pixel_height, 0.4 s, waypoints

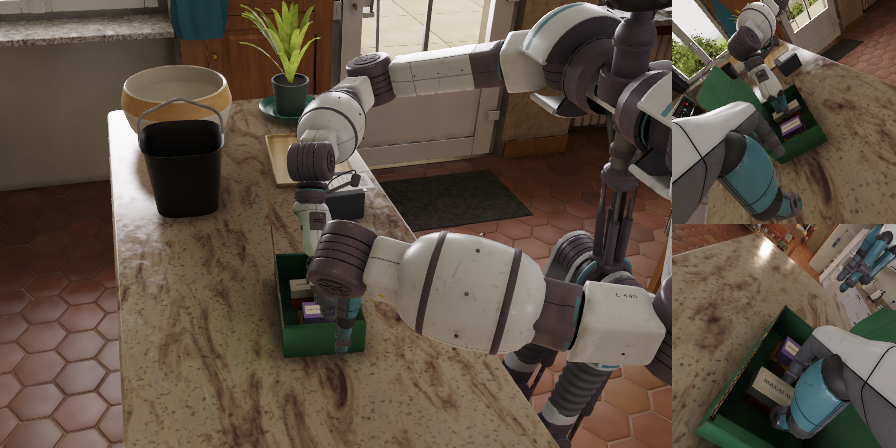R -12 890 1138, -10 99 -1, 15 1 -99, 17, tips 21 32 153, 23 84 155, 9 56 79. L 26 764 861, 0 100 -1, 22 -1 -98, 38, tips 21 -18 153, 22 -98 155, 9 -55 93. Base. Camera 938, 2 55 84, 100 -3 0

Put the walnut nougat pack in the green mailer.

R315282047500500500502t500498500i500502500m500500500 L335327174500500500499t500500500i500500500m499500500 B500500500
